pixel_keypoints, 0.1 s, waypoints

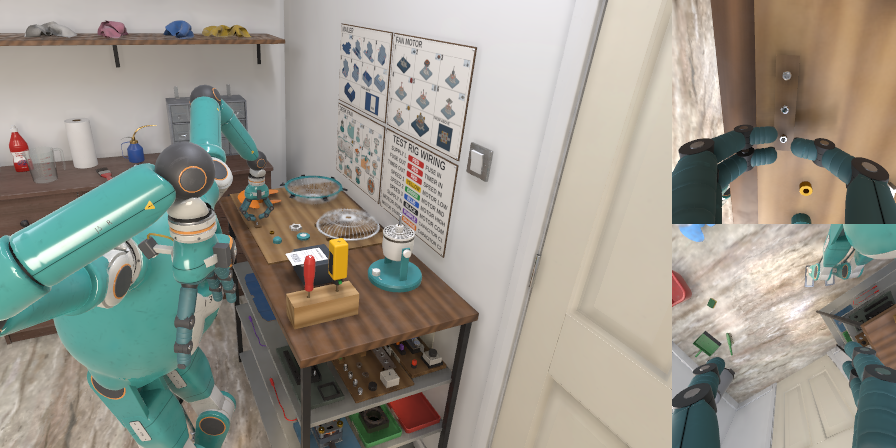R -191 144 690, -1 90 44, 15 -43 89, 126, tips 0 -75 146, 12 74 147, -12 74 147. L -301 -18 1788, -7 90 44, 92 -11 38, 12, tips 0 15 130, 12 -14 131, -12 -14 131. Base. Camera 821, 3 -90 -44

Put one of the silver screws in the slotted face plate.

R362538501i500500500m500500500 L420452503423495501417496504t500500500i500500500m500500500 B500500500
